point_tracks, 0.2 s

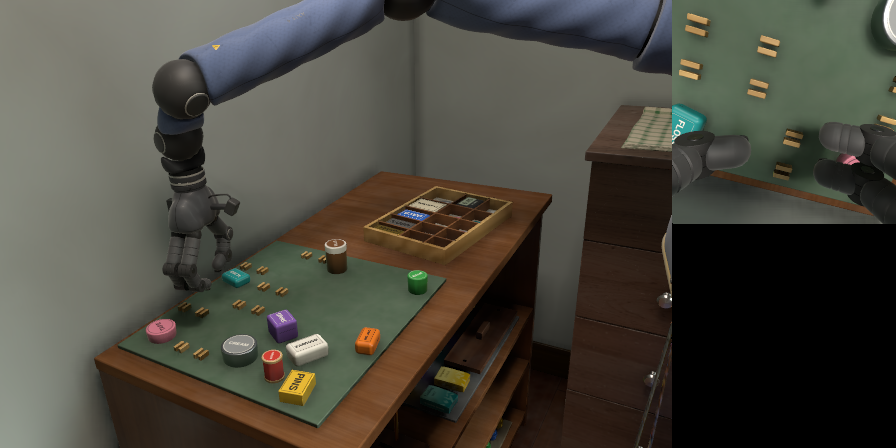R -230 98 1093, 11 91 39, -34 40 -85, 47, tips 0 -36 158, 15 34 160, -15 34 160. Camera 597, -7 -91 -40
0: (195.1, 216.4, 1.046)
1: (217.4, 268.5, 1.122)
2: (198.3, 286.4, 1.064)
3: (0.000, -0.036, 0.158)
4: (0.015, 0.034, 0.160)
5: (-0.015, 0.034, 0.160)

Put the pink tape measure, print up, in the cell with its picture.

0: (166.6, 226.3, 1.015)
1: (189.6, 278.8, 1.092)
2: (169.5, 298.0, 1.034)
4: (0.015, 0.035, 0.160)
5: (-0.015, 0.033, 0.160)
